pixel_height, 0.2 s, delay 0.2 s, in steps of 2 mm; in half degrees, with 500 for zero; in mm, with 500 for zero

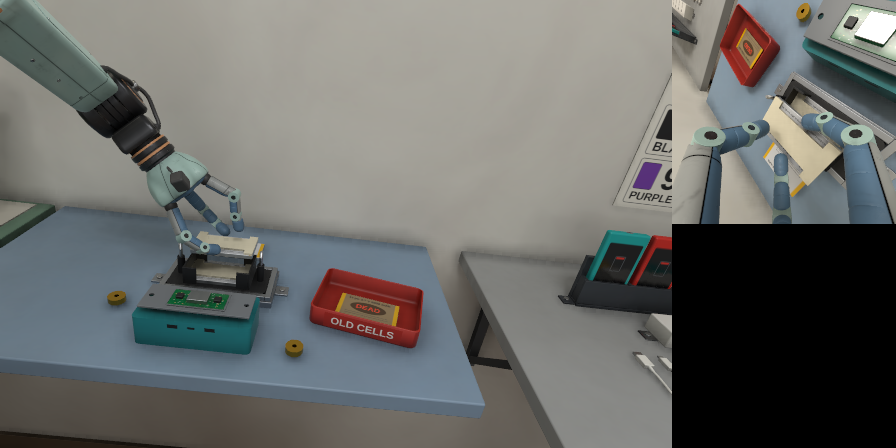R -146 333 605, 65 76 0, -76 65 1, 47, tips 0 -27 144, 31 13 146, -31 13 146. Camera 1275, 5 44 90, 99 -12 0

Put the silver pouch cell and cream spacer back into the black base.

R221241468499501500485t500500501i488498497m512498497
